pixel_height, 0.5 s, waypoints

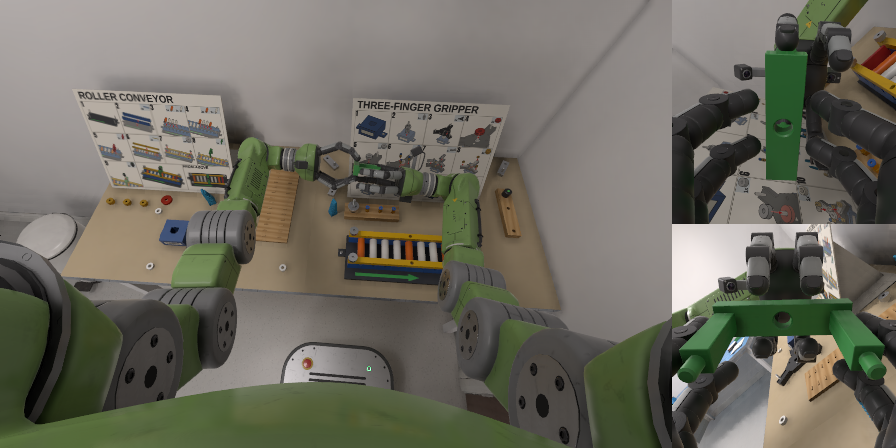R 69 599 460, -99 -6 13, 5 68 73, 90, tips 18 -54 146, 18 52 146, -18 44 146, -18 -43 147. L 46 586 476, 99 4 -12, -11 73 -68, 33, tips 18 25 146, 18 -25 146, -18 -24 146, -18 24 146. Base. Camera 801, 0 88 47, 100 0 0

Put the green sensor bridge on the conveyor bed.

R362175202500500500484t500505500i500492500m500500501 L353166216500500500483t500490500i500510500m500510500r500490500
